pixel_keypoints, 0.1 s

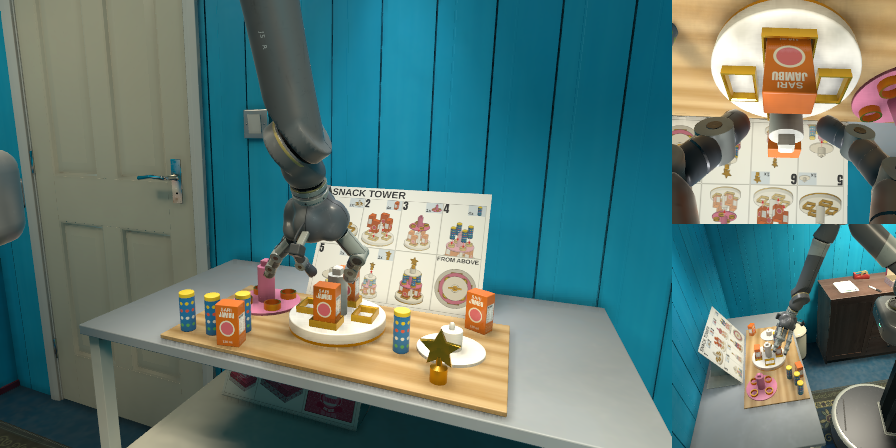R -13 87 817, 16 76 63, -93 -10 35, 55, tips 0 -40 176, 30 112 167, 0 38 178, -30 112 167. Camera 393, 1 -98 -19

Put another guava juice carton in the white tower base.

R497469500529548495490540503t500498500i500511492m500501500r500511492
